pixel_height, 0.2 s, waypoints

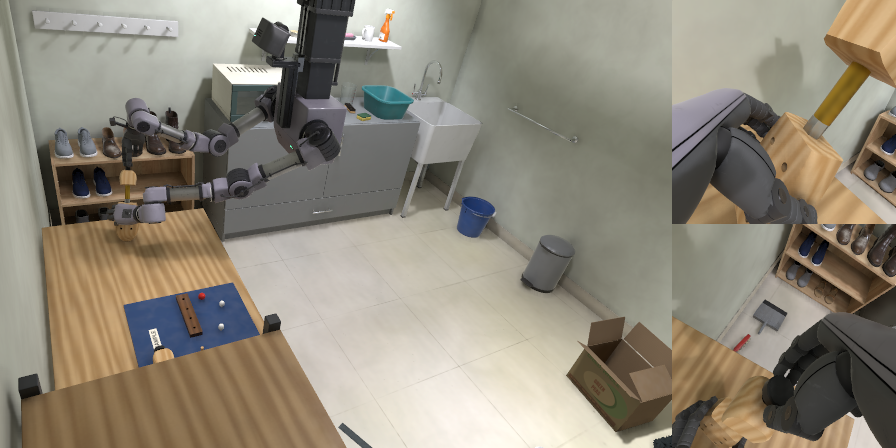R -649 913 1624, 7 91 -42, -45 41 80, 29, tips 14 23 124, 22 68 126, 5 67 125, -12 43 56, -28 41 51. L -632 1091 1540, -23 69 69, 97 15 18, 75, tips 16 -1 124, 25 -91 126, 5 -91 125, -15 -92 121, -34 -75 112. Base. Camera 1200, 10 54 84, 98 -18 0

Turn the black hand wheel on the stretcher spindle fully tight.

R127162287500497501502t500499500i500502500m500502500r500500500l500499501 L126213109501500500485t500464496i499519499m500506500r500502500l502510500 B500500500
